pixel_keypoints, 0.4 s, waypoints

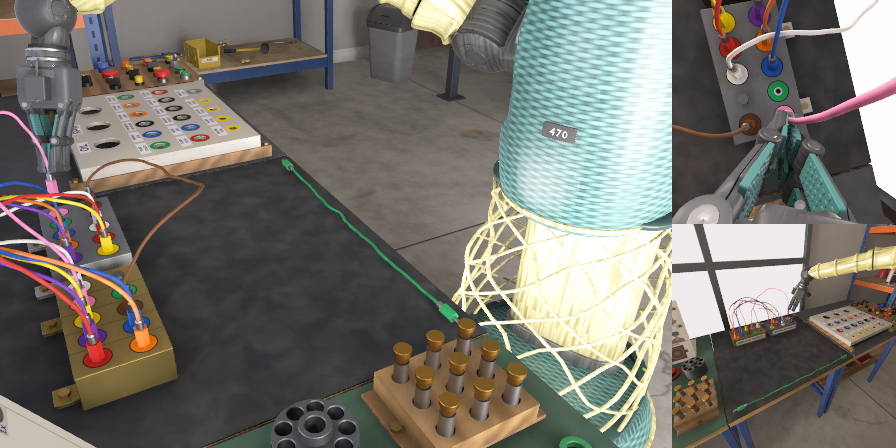R -451 -100 951, -2 99 15, -100 -2 2, 3. Base. Camera 531, 0 -86 -51

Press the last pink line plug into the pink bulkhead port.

R217304508227418508216417508 B500500500
